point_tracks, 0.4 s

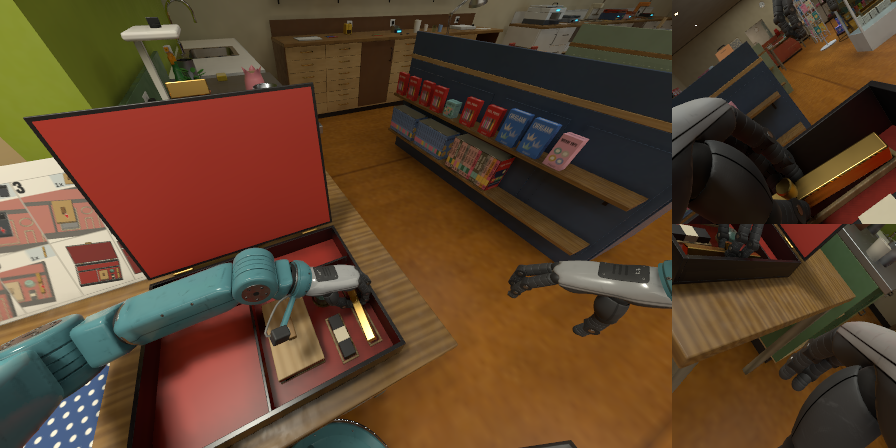R 356 143 378, 0 70 72, -71 -51 49, 80, tips 15 -1 125, 21 94 125, 4 94 126. L 42 162 474, 39 63 67, -86 51 2, 13, tips 13 -32 124, 22 -59 125, 4 -60 126. Base. Head -6 46. Camera 1294, 0 -70 -72
0: (608.2, 268.4, 0.292)
1: (583.1, 329.4, 0.354)
2: (513.4, 288.2, 0.403)
3: (0.015, -0.001, 0.125)
4: (0.021, 0.094, 0.125)
5: (0.004, 0.094, 0.126)
10: (332.2, 271.7, 0.394)
11: (348.2, 303.4, 0.474)
12: (361.5, 295.6, 0.473)
13: (0.013, -0.032, 0.124)
14: (0.022, -0.059, 0.125)
15: (0.004, -0.060, 0.126)
base: (0.000, 0.000, 0.000)
head: (-0.100, 0.800)

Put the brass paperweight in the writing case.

0: (608.5, 268.6, 0.292)
1: (583.3, 329.5, 0.354)
2: (513.7, 288.4, 0.403)
10: (331.4, 273.4, 0.392)
11: (350.6, 302.9, 0.472)
12: (358.6, 297.6, 0.473)
13: (0.016, -0.054, 0.116)
14: (0.021, -0.049, 0.121)
15: (0.005, -0.051, 0.121)
head: (-0.097, 0.799)
